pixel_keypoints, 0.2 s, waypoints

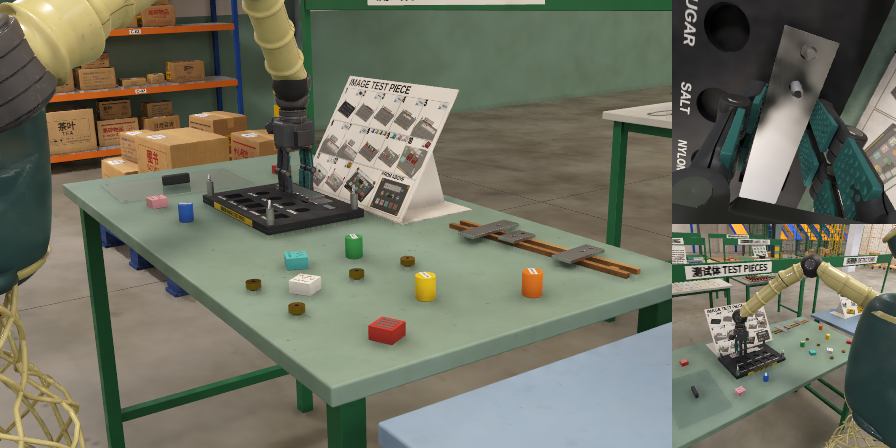R -92 -93 1881, 3 96 27, 86 -16 49, 40. Base. Camera 466, -3 -96 -27

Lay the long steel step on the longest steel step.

R457363500445442498474436502 B500500500
